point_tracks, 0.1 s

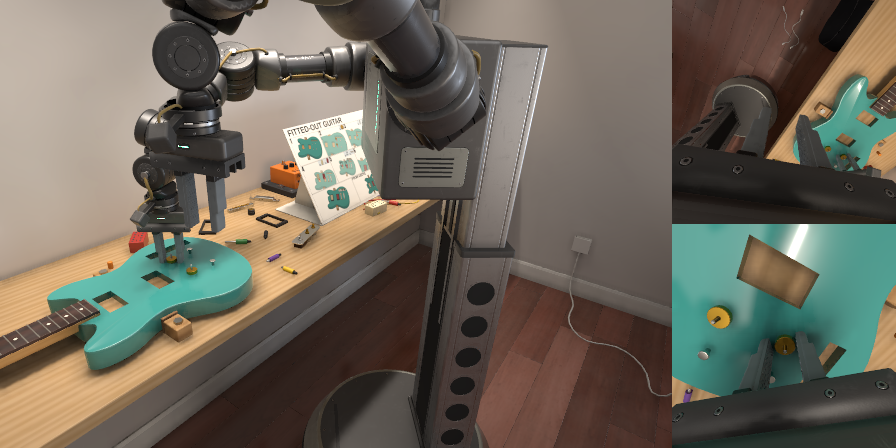R -371 74 987, -2 90 43, -100 -1 -4, 29. L -178 -6 594, -2 91 42, -94 -16 30, 31. Base. Camera 560, 3 -90 -43
0: (162.9, 207.0, 0.936)
1: (181.6, 256.0, 0.988)
2: (159.7, 255.9, 0.986)
10: (193.6, 130.3, 0.543)
11: (187.9, 215.4, 0.601)
12: (219.8, 221.4, 0.586)
base: (0.000, 0.000, 0.000)

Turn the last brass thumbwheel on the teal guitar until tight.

0: (162.9, 207.1, 0.935)
1: (181.5, 253.4, 0.999)
2: (159.2, 258.6, 0.975)
10: (193.6, 130.1, 0.543)
11: (187.9, 215.3, 0.601)
12: (219.8, 221.3, 0.586)
